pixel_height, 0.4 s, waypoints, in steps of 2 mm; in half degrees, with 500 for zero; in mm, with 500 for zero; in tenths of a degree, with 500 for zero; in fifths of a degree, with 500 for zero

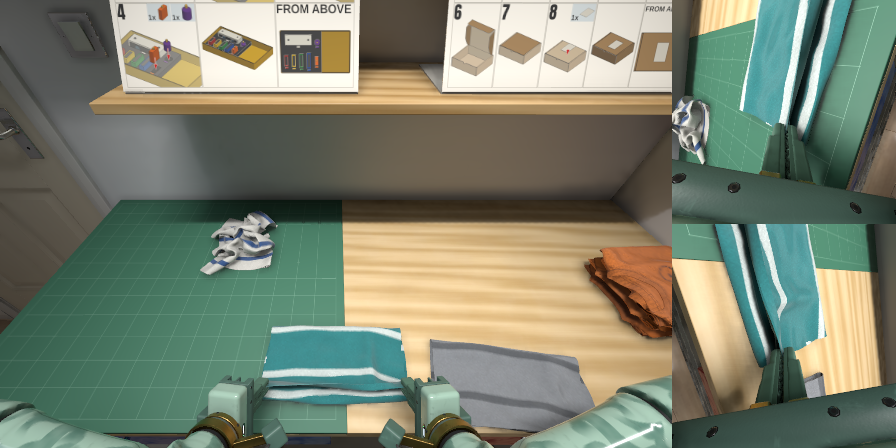R 129 555 171, -17 68 71, -1 -72 69, 2. L -133 556 172, 18 69 70, -1 72 -70, 2. Base. Head 0 43. Camera 1369, 0 68 73, 100 0 0

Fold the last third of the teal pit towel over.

R407389403503499501501 L260389403503501500501 B500500500 E501504
